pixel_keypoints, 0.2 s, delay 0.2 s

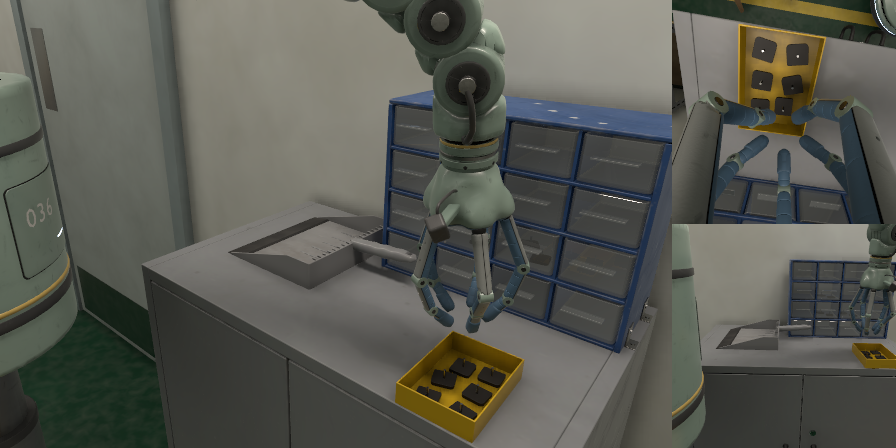R 158 107 646, 10 88 47, -9 -46 88, 36, tips 0 -25 191, 22 -7 191, 14 19 191, -14 19 191, -23 -7 192. Camera 1337, 1 -92 -38

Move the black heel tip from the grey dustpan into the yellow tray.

R584436478597610442577539514t500475500i525492500m516522500r484522500l475492500
